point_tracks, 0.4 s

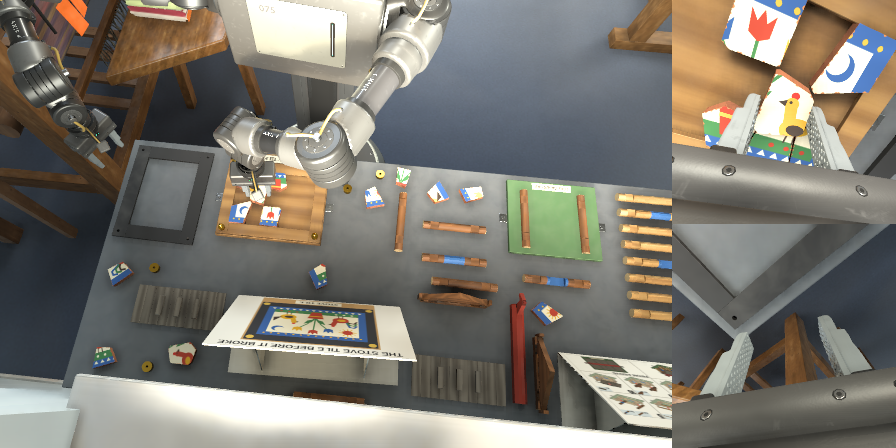R -600 -188 1195, -1 36 93, -53 79 -30, 64. L -213 -89 1240, -2 41 91, -100 2 -4, 46. Base. Camera 1179, 1 -35 -94
0: (84.6, 126.7, 1.082)
1: (118.6, 140.2, 1.207)
2: (96.9, 163.9, 1.182)
10: (250.9, 167.7, 1.130)
11: (245.2, 190.8, 1.239)
12: (269.4, 190.3, 1.241)
base: (0.000, 0.000, 0.000)

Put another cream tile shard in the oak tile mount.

0: (84.6, 126.9, 1.082)
1: (118.6, 140.2, 1.207)
2: (97.0, 164.0, 1.182)
10: (250.3, 172.6, 1.134)
11: (247.2, 192.7, 1.246)
12: (268.2, 192.1, 1.247)
